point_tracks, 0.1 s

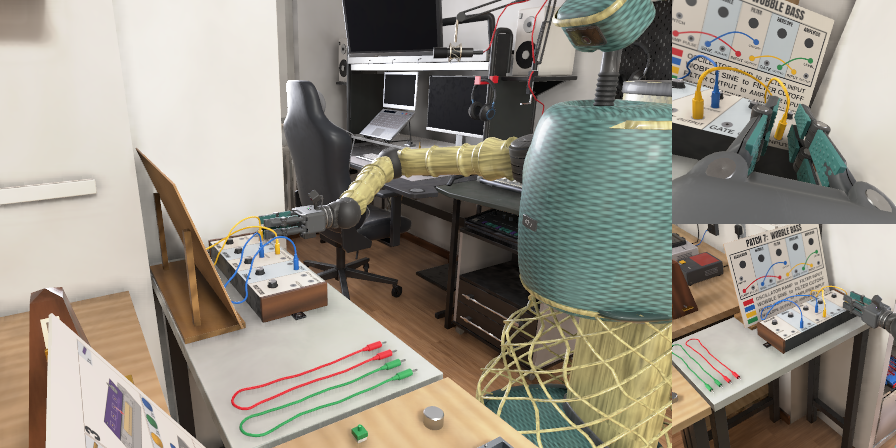R -174 7 1225, -87 16 -46, -49 -27 83, 24. Base. Camera 471, -1 -95 -31
0: (309.3, 218.2, 1.280)
1: (270.7, 227.9, 1.207)
2: (264.4, 223.3, 1.243)
base: (0.000, 0.000, 0.000)

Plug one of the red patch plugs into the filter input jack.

0: (319.8, 213.5, 1.273)
1: (281.9, 224.8, 1.200)
2: (274.8, 219.9, 1.238)
